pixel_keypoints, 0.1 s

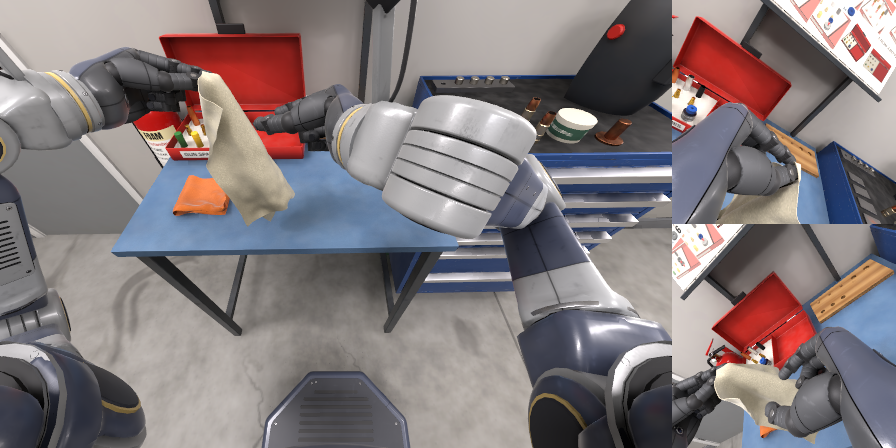R -76 -134 310, -90 -9 42, 38 -62 68, 16, tips 15 25 125, 15 68 126, 6 43 75, -10 40 66, -21 39 59. L -183 -201 345, 88 -16 46, 42 72 -55, 0, tips 16 -39 125, 18 -53 126, 7 -45 63, -10 -43 56, -22 -42 51. Base. Head 0 52. Camera 1340, 0 -61 -79

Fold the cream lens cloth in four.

R520319505424342509438330499t500500500i500501500m500500500r500500500l501500499 L255268501t500484494i500514494m500500500r500500500l501501501
